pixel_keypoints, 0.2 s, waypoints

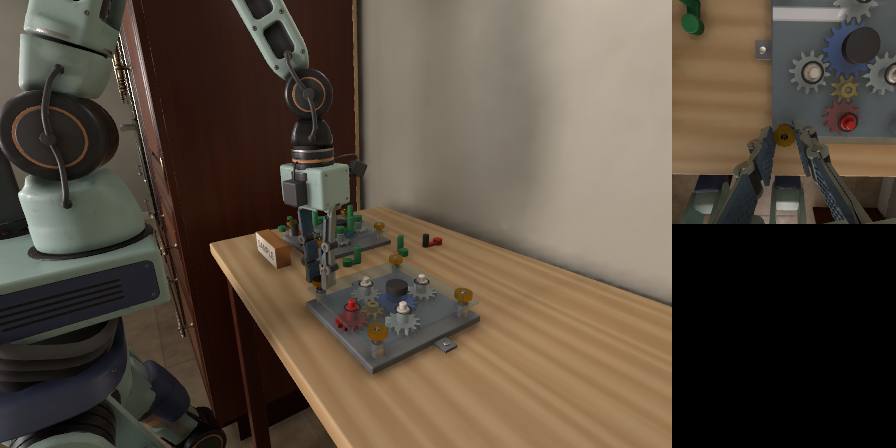R -26 82 582, 4 95 32, 73 19 -66, 25. Base. Camera 332, -4 -95 -32

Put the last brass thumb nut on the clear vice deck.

R478468500480564502487577498 B500500500
